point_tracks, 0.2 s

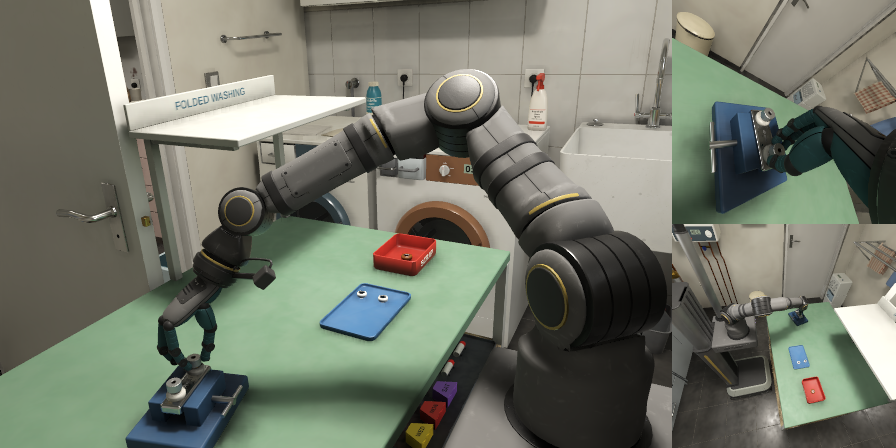R -198 185 741, 6 93 36, -89 22 -41, 14, tips 12 24 105, 21 50 106, 5 52 106. Base. Camera 512, -6 -93 -36
0: (177.7, 279.5, 0.697)
1: (204.2, 352.9, 0.748)
2: (179.5, 360.8, 0.733)
3: (0.012, 0.024, 0.105)
4: (0.021, 0.050, 0.106)
5: (0.005, 0.052, 0.106)
base: (0.000, 0.000, 0.000)

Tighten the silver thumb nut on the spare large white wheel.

0: (178.0, 279.6, 0.697)
1: (199.4, 354.6, 0.745)
2: (185.0, 359.1, 0.737)
3: (0.014, 0.046, 0.098)
4: (0.019, 0.042, 0.102)
5: (0.005, 0.043, 0.101)
